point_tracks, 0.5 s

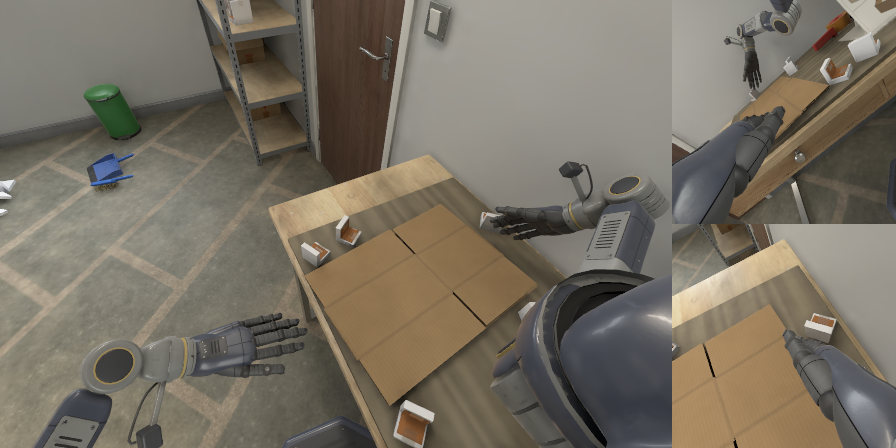R 388 40 697, -70 64 33, 15 -32 94, 28, tips 55 104 74, 26 141 101, 4 153 102, -17 142 101, -39 121 88. L -148 266 569, 26 53 80, -90 44 0, 28, tips 55 -103 75, 26 -141 100, 4 -153 102, -18 -145 97, -40 -121 88. Base. Head -20 50. Camera 680, 0 -64 -77
0: (549.5, 206.5, 0.657)
1: (505.4, 244.2, 0.674)
2: (497.8, 236.5, 0.719)
3: (0.055, 0.104, 0.074)
4: (0.026, 0.141, 0.101)
5: (0.004, 0.153, 0.102)
6: (-0.017, 0.142, 0.101)
7: (-0.039, 0.121, 0.088)
10: (221.3, 351.0, 0.472)
11: (245.8, 368.5, 0.569)
12: (268.6, 357.3, 0.569)
13: (0.055, -0.103, 0.075)
14: (0.026, -0.141, 0.100)
15: (0.004, -0.153, 0.102)
16: (-0.018, -0.145, 0.097)
17: (-0.040, -0.121, 0.088)
base: (0.000, 0.000, 0.000)
head: (-0.350, 0.872)

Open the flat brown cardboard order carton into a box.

0: (549.5, 206.5, 0.657)
1: (505.5, 244.2, 0.674)
2: (497.8, 236.5, 0.719)
4: (0.027, 0.144, 0.097)
5: (0.005, 0.153, 0.102)
6: (-0.017, 0.145, 0.097)
7: (-0.040, 0.123, 0.085)
10: (235.5, 358.6, 0.505)
11: (255.9, 374.8, 0.601)
12: (277.9, 365.4, 0.600)
14: (0.026, -0.144, 0.096)
17: (-0.040, -0.123, 0.085)
base: (0.000, 0.000, 0.001)
head: (-0.352, 0.872)
